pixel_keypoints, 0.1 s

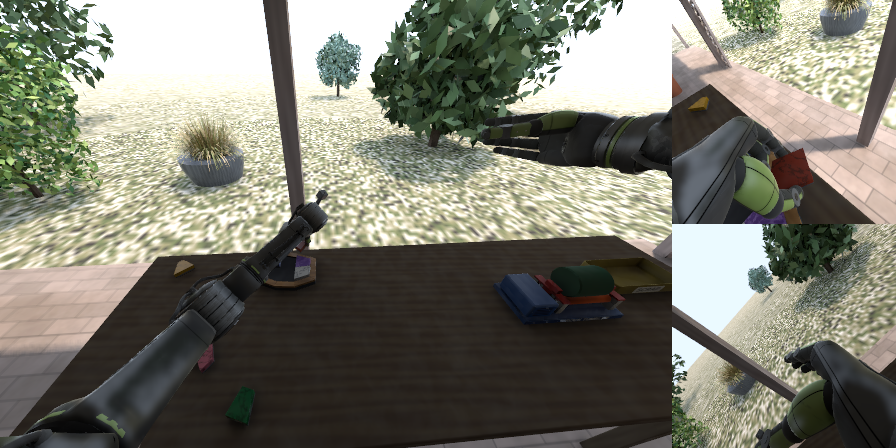R 259 -158 374, -85 -17 50, 52 -42 74, 96, tips 15 -12 123, 21 106 124, 4 106 125, -13 107 122, -28 104 102. L -126 61 773, 14 57 81, 93 21 -31, 24, tips 16 -20 124, 15 -72 125, 7 -45 63, -10 -43 56, -22 -42 50. Base. Camera 566, 0 -82 -58

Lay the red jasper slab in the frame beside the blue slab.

R755353503654364502654352502 L452495500466526503459523497t501485497i502514497m500500500r500500500l501501501 B501458551
